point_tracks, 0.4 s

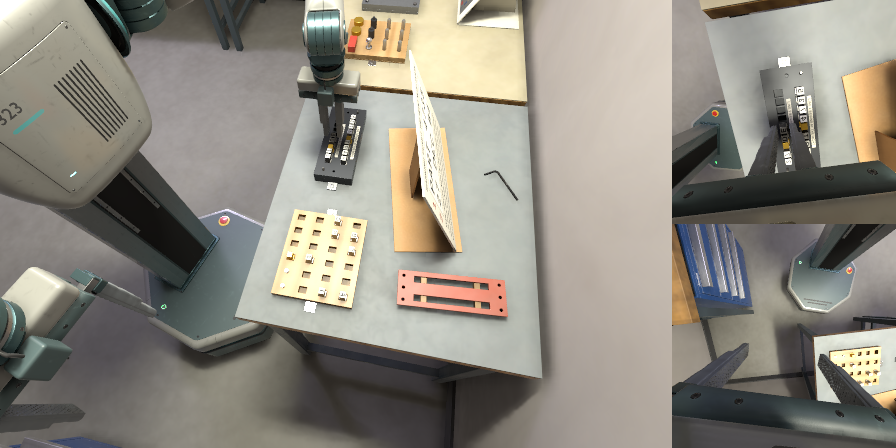R -294 174 452, 5 45 89, 44 -81 38, 128. L -7 -236 877, 6 45 89, 98 15 -14, 22. Base. Camera 1540, -5 -45 -89
0: (31.7, 343.8, 0.345)
1: (66.0, 415.1, 0.424)
2: (145.4, 305.5, 0.481)
10: (328.9, 91.6, 0.770)
11: (340.5, 130.2, 0.874)
12: (324.2, 128.3, 0.880)
base: (0.000, 0.000, 0.000)

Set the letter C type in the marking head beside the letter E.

0: (31.8, 344.3, 0.345)
1: (66.3, 415.4, 0.424)
2: (145.6, 305.8, 0.481)
10: (334.0, 117.6, 0.722)
11: (345.6, 155.2, 0.825)
12: (328.3, 153.0, 0.831)
